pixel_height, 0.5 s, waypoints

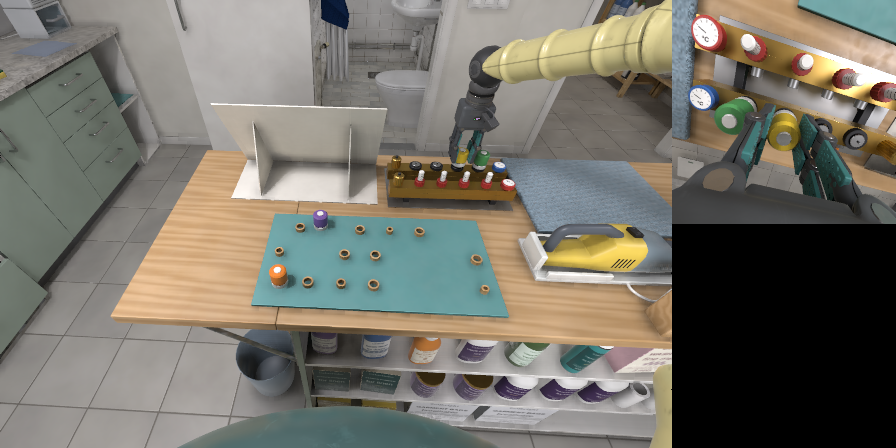R 351 514 776, 0 100 0, -100 0 4, 34. Base. Camera 622, 0 72 70, 100 0 0

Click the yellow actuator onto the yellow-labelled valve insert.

R459157093500500500490 B500500500
